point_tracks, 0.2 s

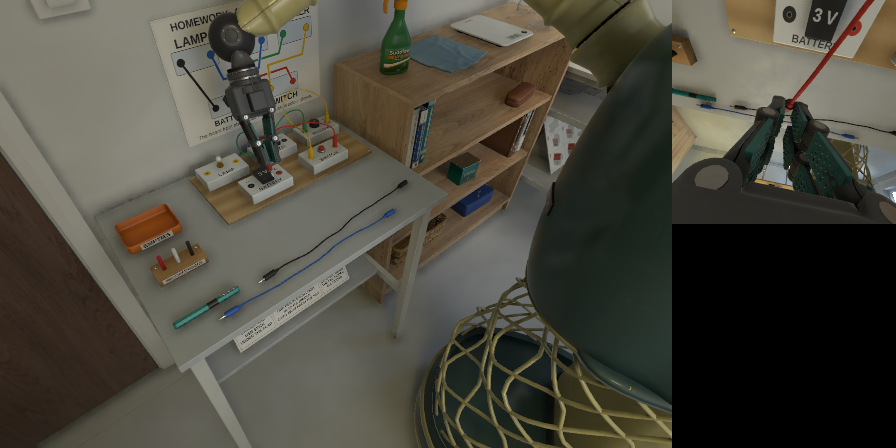R -145 -146 829, 23 90 36, 84 -37 39, 11. Base. Camera 647, 0 -70 -72
0: (249.0, 96.5, 0.786)
1: (259.9, 156.4, 0.823)
2: (273.0, 152.1, 0.835)
base: (0.000, 0.000, 0.000)

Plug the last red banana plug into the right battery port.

0: (247.7, 87.6, 0.765)
1: (262.6, 146.8, 0.821)
2: (270.3, 143.2, 0.831)
